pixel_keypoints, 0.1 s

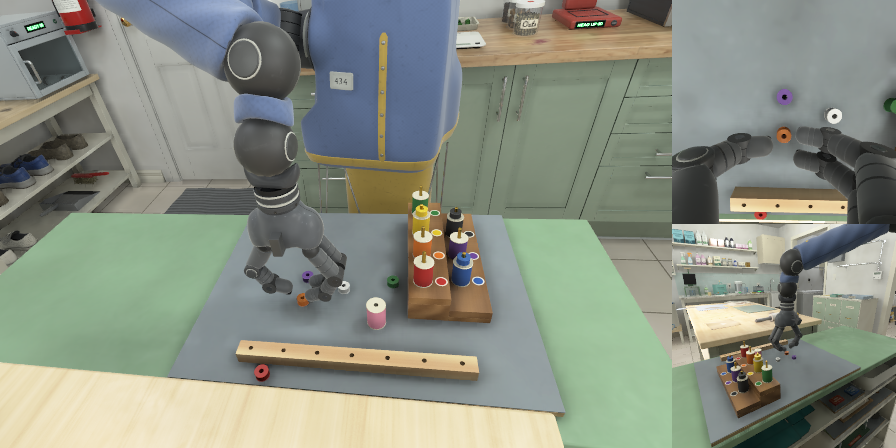R -58 111 636, 11 79 60, 98 0 -19, 24, tips 0 -24 159, 15 22 160, -15 22 160. Camera 509, -9 -79 -61

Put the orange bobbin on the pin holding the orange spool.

R452523513451604512479605511t500500500i500500500m500500500
